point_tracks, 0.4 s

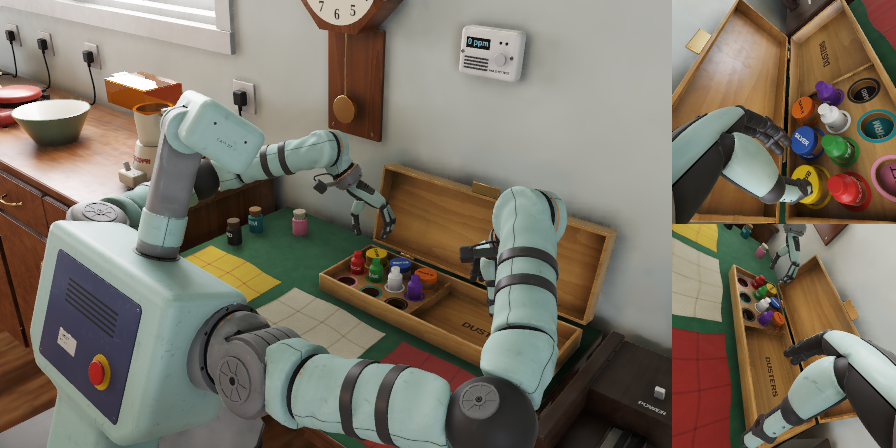R 229 106 977, 0 89 45, -5 -45 89, 81, tips 13 -10 103, 18 89 104, 3 90 105. L 75 17 1350, 0 89 45, -98 -8 17, 41, tips 12 -13 105, 18 -66 106, 3 -66 106. Base. Camera 733, 0 -89 -45
0: (492.7, 222.3, 0.923)
1: (492.5, 310.5, 0.932)
2: (475.6, 274.8, 1.022)
3: (0.013, -0.010, 0.103)
4: (0.018, 0.089, 0.104)
5: (0.003, 0.090, 0.105)
10: (371.3, 178.8, 1.296)
11: (356.1, 229.7, 1.355)
12: (384.2, 232.1, 1.345)
13: (0.012, -0.013, 0.105)
14: (0.018, -0.066, 0.106)
15: (0.003, -0.066, 0.106)
base: (0.000, 0.000, 0.000)

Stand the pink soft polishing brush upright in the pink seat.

0: (492.5, 222.3, 0.923)
1: (492.5, 310.4, 0.932)
2: (475.5, 274.8, 1.022)
10: (349.0, 168.0, 1.350)
11: (334.1, 216.9, 1.410)
12: (362.5, 219.9, 1.398)
13: (0.012, -0.011, 0.105)
14: (0.018, -0.067, 0.105)
15: (0.003, -0.068, 0.106)
